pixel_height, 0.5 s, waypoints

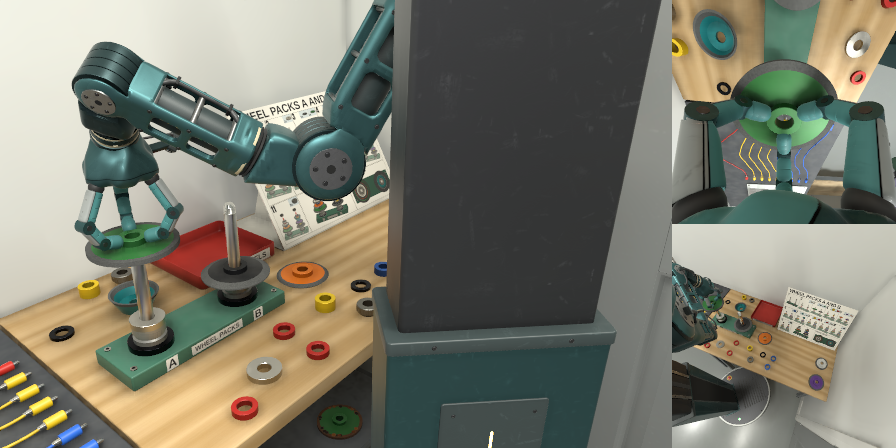R -285 345 709, 0 100 0, 44 0 -90, 34, tips 0 -25 136, 22 13 136, -22 13 136. Base. Camera 541, 0 41 91, 100 1 0

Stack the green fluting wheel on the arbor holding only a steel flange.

R138269150500500500485t500511493i483492489m517492490 B500500500
